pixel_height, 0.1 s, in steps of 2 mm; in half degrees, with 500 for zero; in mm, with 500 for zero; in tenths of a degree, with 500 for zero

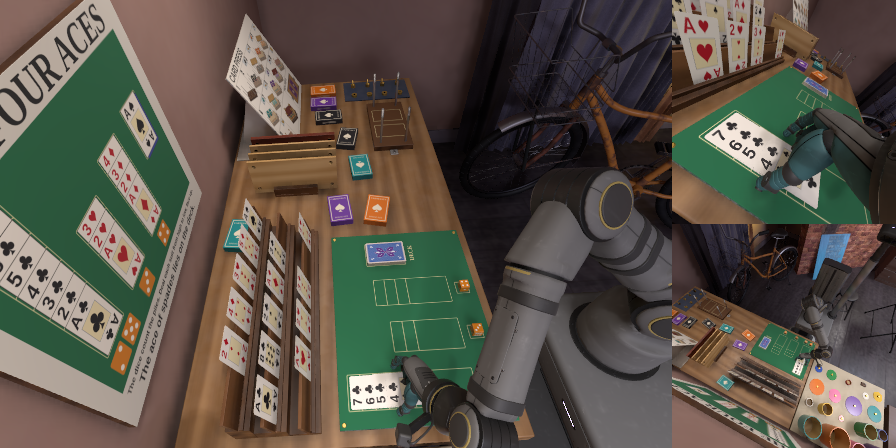R 81 681 180, -32 95 -1, -5 0 100, 44, tips 12 1 105, 12 78 105, 5 37 62. Base. Camera 1524, -3 77 64, 100 4 0

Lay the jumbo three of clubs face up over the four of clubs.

R396383424500500501501t500500500i500501500m500500499 B500500500
